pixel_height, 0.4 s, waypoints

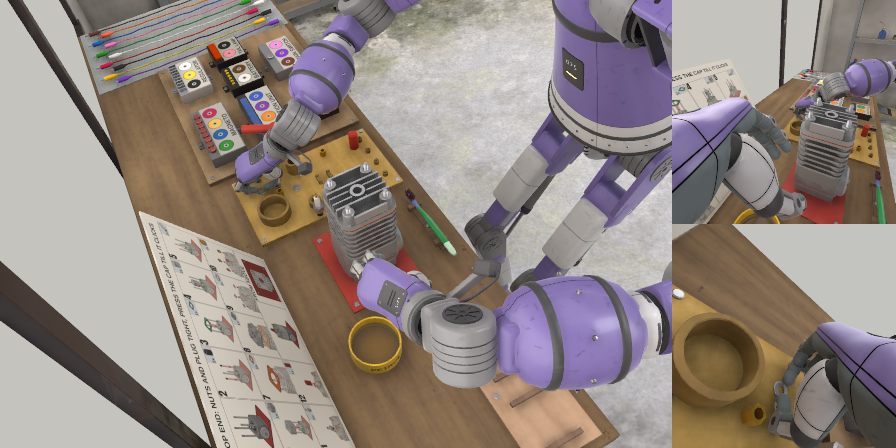R -266 896 769, -7 98 20, -98 -3 -19, 4, tips 18 32 106, 19 60 108, 7 43 68, -10 40 60. L 14 676 406, 15 78 60, 91 13 -40, 49, tips 15 -15 124, 24 -78 126, 6 -79 125, -10 -41 66. Base. Camera 891, -9 80 59, 99 11 0

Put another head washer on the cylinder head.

R260187001500500500496t500503499i500495498m500501496r500501498 L397272215500500500499t500501500m500500500r500500499 B500500500
